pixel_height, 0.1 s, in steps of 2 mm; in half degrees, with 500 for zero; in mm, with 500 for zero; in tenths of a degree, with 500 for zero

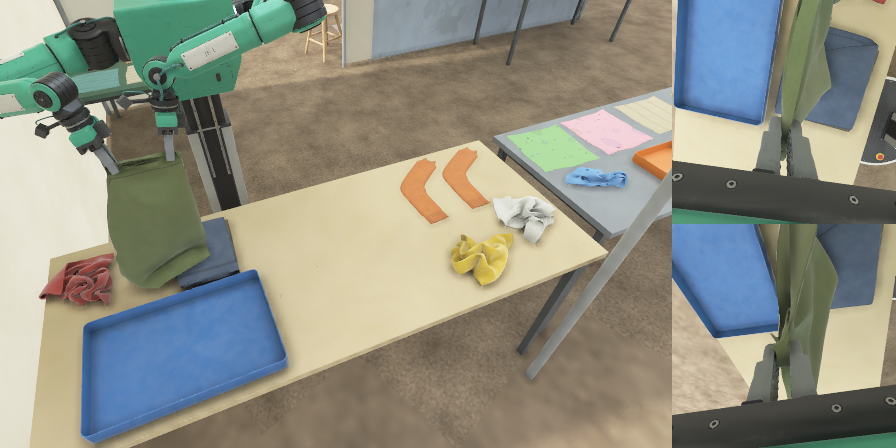R -580 634 833, 30 95 -11, -29 20 94, 11. L -451 635 883, -12 96 -26, -38 19 91, 6. Base. Camera 1870, -1 72 70, 100 2 0

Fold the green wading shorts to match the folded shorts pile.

R119167612503499501495 L174155611502500501501 B500500500
